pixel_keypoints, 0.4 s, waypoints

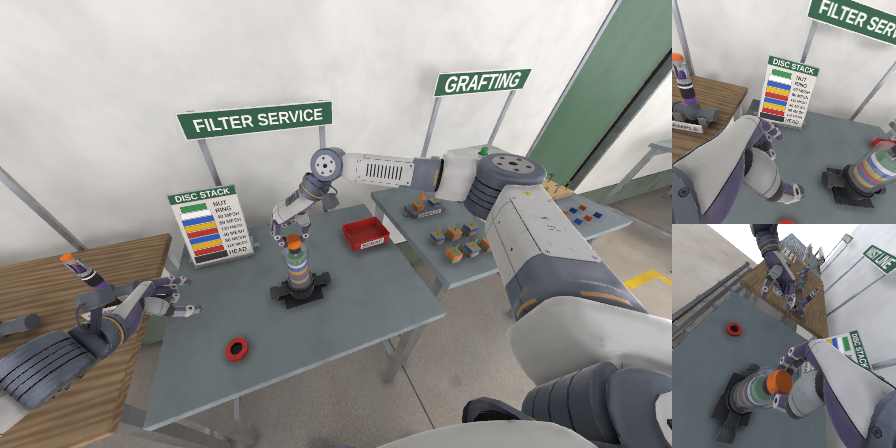R -111 41 585, 0 75 66, -98 13 -14, 28, tips 14 25 124, 24 69 125, 6 68 125, -10 42 56, -22 42 51. L -332 162 514, 59 17 79, 63 51 -59, 50, tips 15 -2 124, 15 -92 125, 6 -43 74, -10 -40 66, -22 -39 59. Base. Camera 649, 0 -76 -65

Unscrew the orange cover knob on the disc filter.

R450466495460517509454529483t503521494i498489497m500490497r500500500l500500500 L284612498359621498352590498t500500500i500500500m500500501r500500500l500500500 B500500500
